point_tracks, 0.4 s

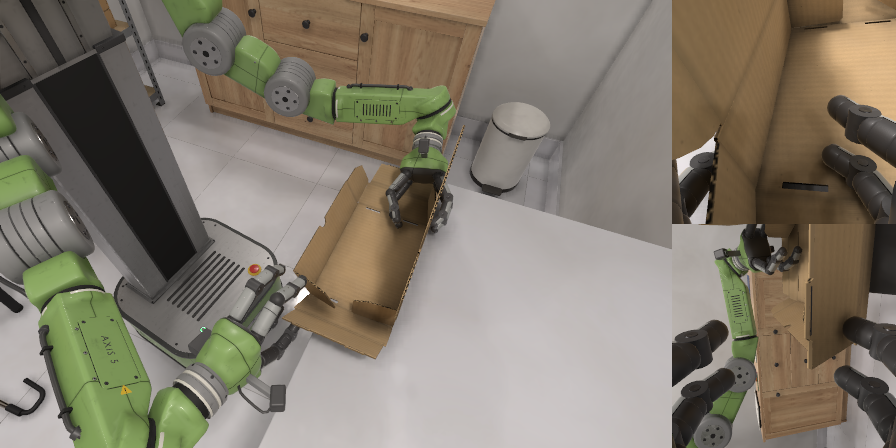R -71 108 544, 51 -50 70, -11 77 63, 72, tips 18 -43 147, 18 45 146, -18 43 146, -18 -43 146. L 156 -5 727, -19 95 -24, -95 -11 30, 54, tips 18 35 147, 18 -35 146, -18 -35 146, -18 35 146. Base. Camera 1383, 2 -61 -79
0: (227.3, 360.3, 0.460)
1: (287.0, 276.2, 0.515)
2: (285.1, 317.0, 0.573)
3: (0.018, -0.043, 0.147)
4: (0.018, 0.045, 0.146)
5: (-0.018, 0.043, 0.146)
6: (-0.018, -0.043, 0.146)
10: (423.6, 163.9, 0.756)
11: (396.4, 218.3, 0.738)
12: (434.9, 222.5, 0.716)
13: (0.018, 0.035, 0.147)
14: (0.018, -0.035, 0.146)
15: (-0.018, -0.035, 0.146)
16: (-0.018, 0.035, 0.146)
base: (0.000, 0.000, 0.000)

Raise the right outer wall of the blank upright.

0: (248.0, 346.4, 0.512)
1: (294.1, 263.8, 0.530)
2: (299.9, 288.4, 0.604)
4: (0.018, 0.042, 0.146)
6: (-0.018, -0.043, 0.147)
10: (420.5, 170.1, 0.769)
11: (397.7, 224.6, 0.751)
12: (427.6, 227.8, 0.732)
14: (0.018, -0.031, 0.146)
15: (-0.018, -0.035, 0.147)
16: (-0.018, 0.040, 0.149)
